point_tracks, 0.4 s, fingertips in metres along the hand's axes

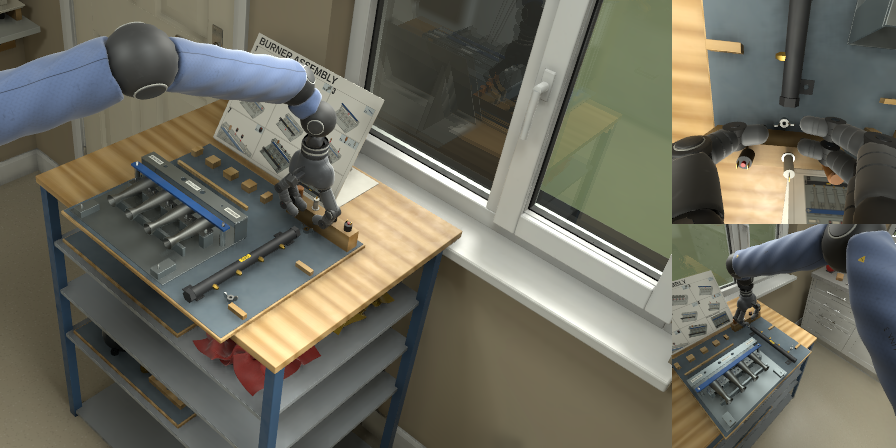R -66 -16 1889, -11 77 62, -76 -47 44, 35, tips 0 -30 159, 15 28 160, -15 28 160. Base. Camera 2131, 12 -77 -62
0: (310.9, 173.4, 1.814)
1: (315.1, 221.6, 1.877)
2: (297.0, 210.4, 1.901)
3 thumb: (0.000, -0.030, 0.159)
4 index: (0.015, 0.028, 0.160)
5 middle: (-0.015, 0.028, 0.160)
base: (0.000, 0.000, 0.000)

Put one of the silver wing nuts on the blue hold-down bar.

0: (309.8, 178.2, 1.819)
1: (313.6, 226.0, 1.882)
2: (295.4, 214.6, 1.906)
